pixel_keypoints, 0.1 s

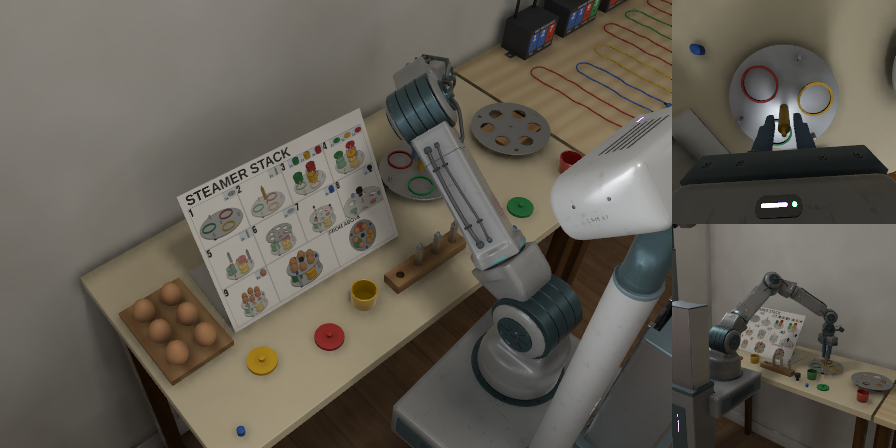R 201 -165 1637, 0 67 75, 96 -21 19, 26. Base. Camera 1187, 0 -66 -75

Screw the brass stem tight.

R590332500576395500594389501 B500500500
